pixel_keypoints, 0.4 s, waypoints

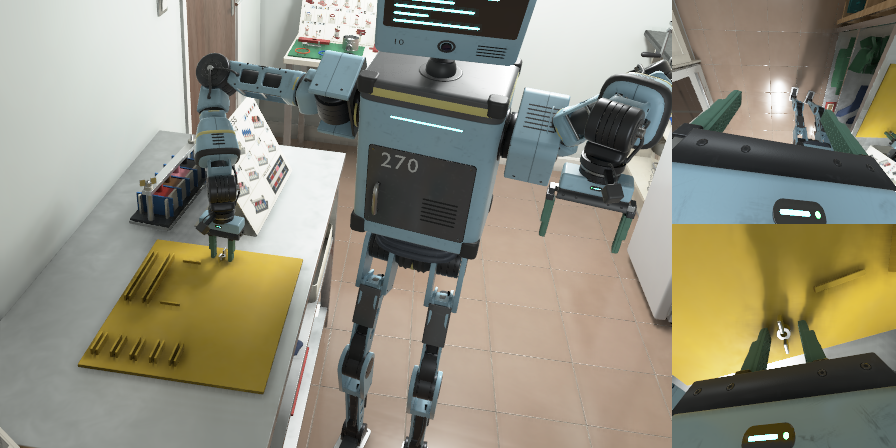R -311 84 1890, -8 84 54, -97 -20 17, 39. L 417 21 1185, -7 84 54, -94 -23 24, 110. Base. Camera 1130, 7 -84 -54

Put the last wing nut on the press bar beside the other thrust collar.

R386489500389546502383543498 L760425500 B500500500
